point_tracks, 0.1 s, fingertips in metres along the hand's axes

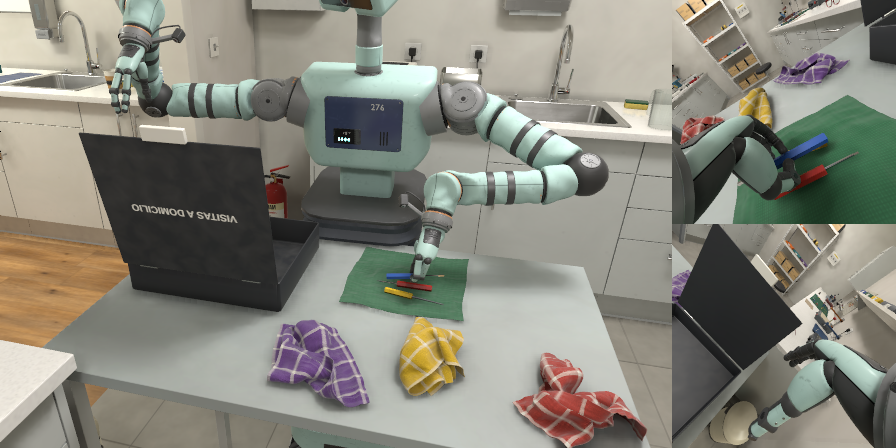R -413 -251 1057, -1 90 43, -20 42 -88, 81, tips 13 -10 103, 18 89 104, 3 90 105. L 160 115 1074, -27 85 44, 12 -43 90, 3, tips 15 -28 90, 15 -49 91, 5 -37 57. Base. Camera 598, 1 -90 -43
0: (125.1, 40.3, 1.005)
1: (147.8, 96.7, 1.101)
2: (121.0, 107.0, 1.012)
3 thumb: (0.013, -0.010, 0.103)
4 index: (0.018, 0.089, 0.104)
5 middle: (0.003, 0.090, 0.105)
10: (431.8, 229.3, 1.021)
11: (411.3, 275.1, 1.084)
12: (411.5, 280.7, 1.064)
13 thumb: (0.015, -0.028, 0.090)
14 index: (0.015, -0.049, 0.091)
15 middle: (0.005, -0.037, 0.057)
base: (0.000, 0.000, 0.000)

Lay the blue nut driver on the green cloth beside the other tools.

0: (125.3, 40.2, 1.005)
1: (147.9, 96.7, 1.101)
2: (121.1, 107.0, 1.012)
10: (431.4, 232.8, 1.025)
11: (411.0, 278.4, 1.088)
12: (411.2, 283.4, 1.070)
13 thumb: (0.015, -0.031, 0.089)
14 index: (0.016, -0.046, 0.090)
